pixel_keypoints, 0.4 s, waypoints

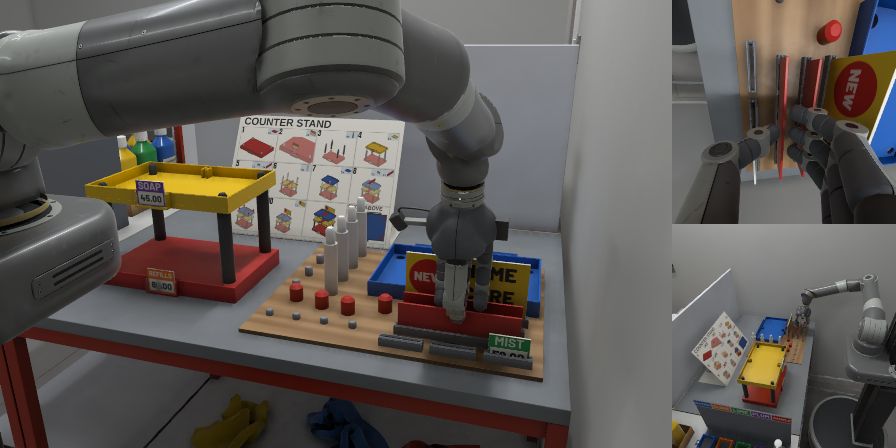R 189 120 905, 8 88 48, 31 -48 82, 11, tips 0 -18 176, 30 16 178, 0 16 178, -30 16 177. Base. Camera 491, -1 -94 -33

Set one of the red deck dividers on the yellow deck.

R623524504620632506622617502t500501500i500498500m500499500r500499500 B500500500
